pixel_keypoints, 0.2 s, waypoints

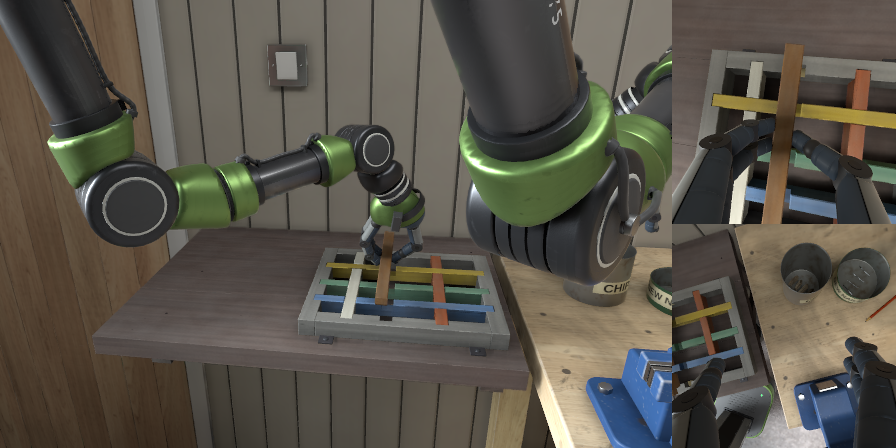R 369 -18 715, 10 77 63, 95 12 -29, 126, tips 0 -75 146, 12 74 147, -12 74 147. L 94 57 909, -7 72 69, 99 15 -5, 13, tips 0 15 143, 12 -16 146, -12 -16 146. Base. Camera 464, -1 -93 -37

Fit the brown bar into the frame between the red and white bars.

R776371500 L566484510558557508547554507t500480491i500517493m500517493 B500500500
